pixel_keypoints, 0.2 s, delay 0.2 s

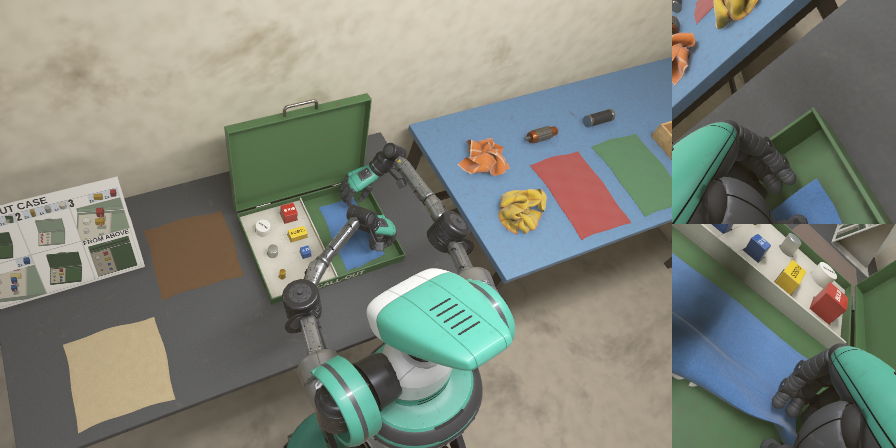R 64 -79 1983, -17 56 81, -90 25 -36, 27, tips 15 26 124, 21 67 125, 4 68 125, -12 68 122, -28 70 110. L 138 68 1895, -16 55 82, -89 27 -36, 26, tips 15 -26 124, 21 -67 125, 4 -68 125, -12 -68 122, -28 -70 109. Base. Camera 1637, 12 -54 -83

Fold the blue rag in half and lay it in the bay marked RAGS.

R527423490529453492514460491t500498500i500502500m500501500r500502500l500502500 L553493490538528491553520492t500502500i500498500m500498500r500498500l500498500 B500500500
